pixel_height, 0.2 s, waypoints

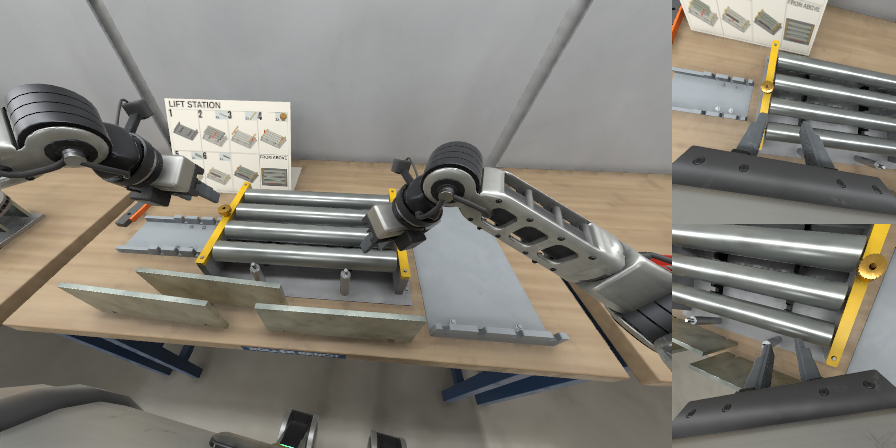R 77 346 279, -30 93 23, 90 20 39, 30. L -263 271 340, 7 84 54, 99 1 -13, 46. Base. Head 11 46. Camera 502, 0 72 70, 100 0 0

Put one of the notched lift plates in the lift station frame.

R369250156505482502500 L199194231 B500500500
